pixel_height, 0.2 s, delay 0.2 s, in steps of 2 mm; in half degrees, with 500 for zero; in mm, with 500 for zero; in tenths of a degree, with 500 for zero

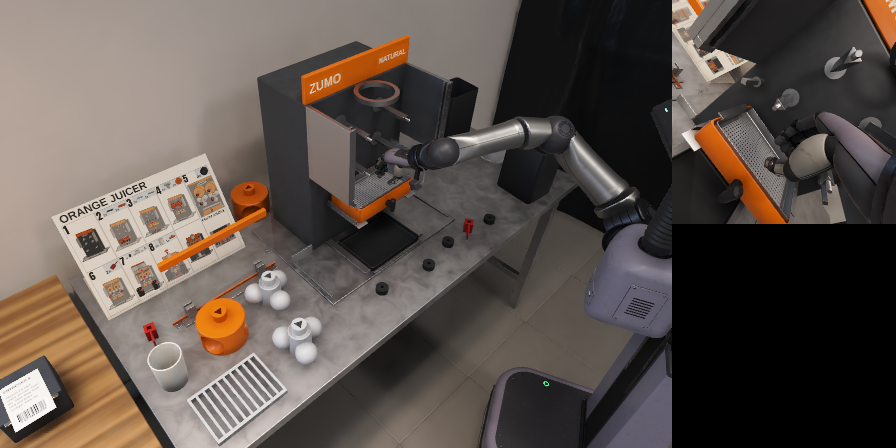R 128 779 1030, -21 95 23, -75 -31 59, 19, tips 13 24 104, 17 55 105, 3 55 105, -11 55 102. Base. Camera 1775, 0 68 74, 100 0 0

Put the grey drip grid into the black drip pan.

R392196480517473488499t500500500i500500500m500500500r500500500 B500500500
